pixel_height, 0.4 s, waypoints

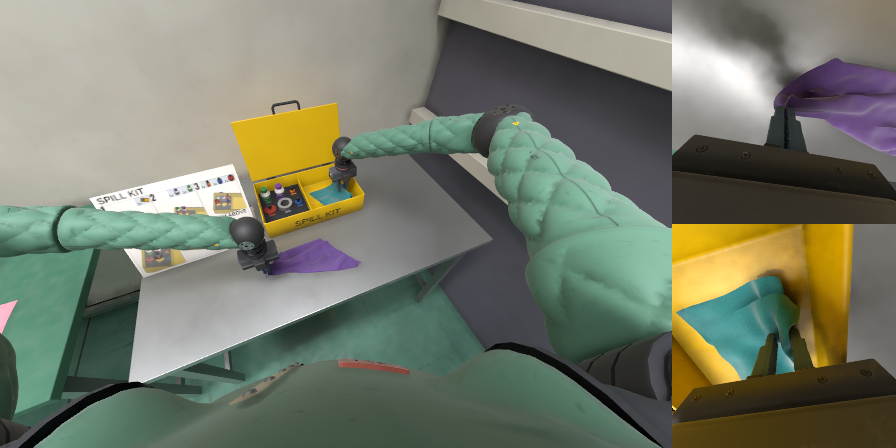R 30 714 754, 0 100 0, 92 0 38, 20. L -234 693 341, 0 100 0, 93 0 37, 3. Base. Head -5 52. Camera 754, 0 79 61, 100 0 0

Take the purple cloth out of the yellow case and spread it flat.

R341173131500500500505 L265268062500500500503 B500500500
